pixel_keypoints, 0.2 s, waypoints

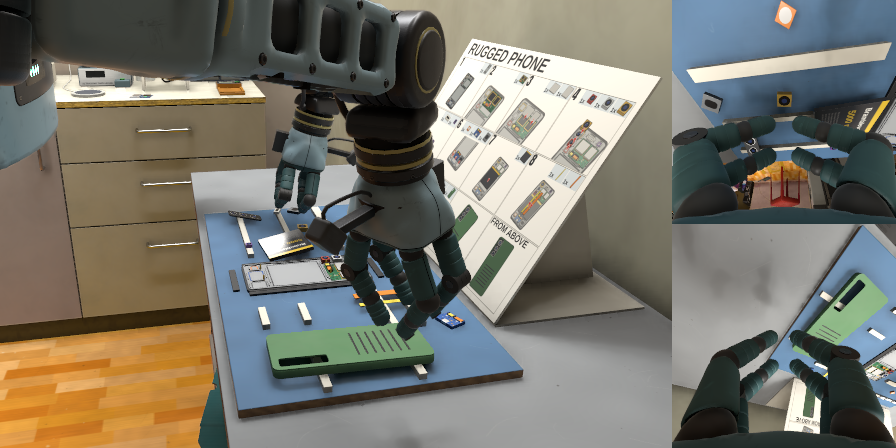R 62 73 554, 12 87 48, -70 -27 66, 12, tips 18 -14 131, 19 14 131, -19 14 131, -19 -14 131. L -75 -19 986, -27 91 32, 12 36 -93, 14, tips 19 15 109, 19 -15 109, -19 -15 109, -19 15 109. Base. Camera 384, 2 -93 -36

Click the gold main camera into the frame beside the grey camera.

R559441500581630503557614498t500501500i500499500m500500500r500500500 L471378502452492499451479504t500500500i500500500m500500500r500500500 B500500500
